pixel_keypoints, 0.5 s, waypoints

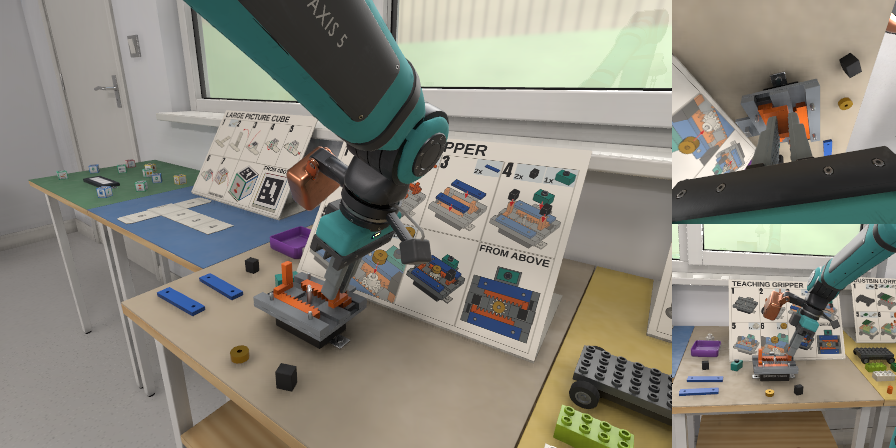R 0 83 526, -28 79 55, -64 27 -72, 13. Camera 351, -1 -94 -35

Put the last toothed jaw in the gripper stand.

R526491503503591494494600512
